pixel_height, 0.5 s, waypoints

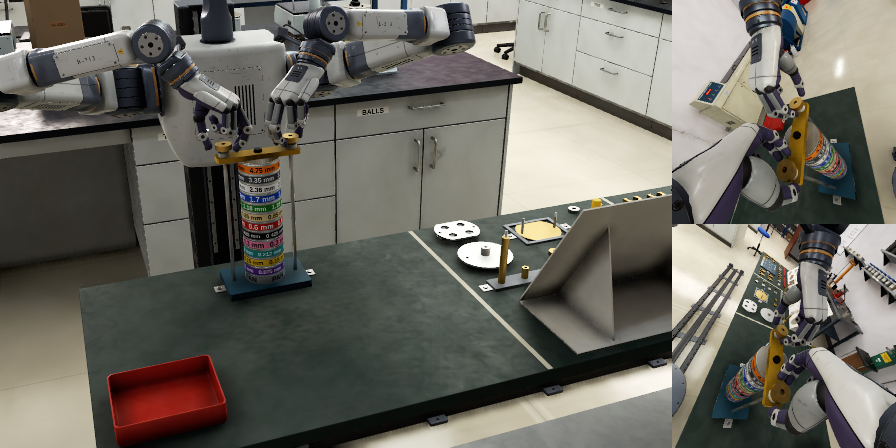R -219 485 1364, 0 100 0, 100 0 -1, 39, tips 15 20 124, 23 74 126, 7 74 125, -10 40 66, -22 39 58. L -96 486 1410, 0 100 0, 60 0 80, 39, tips 15 -20 124, 24 -73 125, 6 -74 125, -10 -40 66, -22 -40 58. Base. Camera 800, 0 43 90, 100 1 0

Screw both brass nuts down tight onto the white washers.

R222143314500380500491t500504500i500494500m500495500r500500499l501500502 L288134313500380500491t500495500i499505500m501505500r500500501l501501502 B500500500
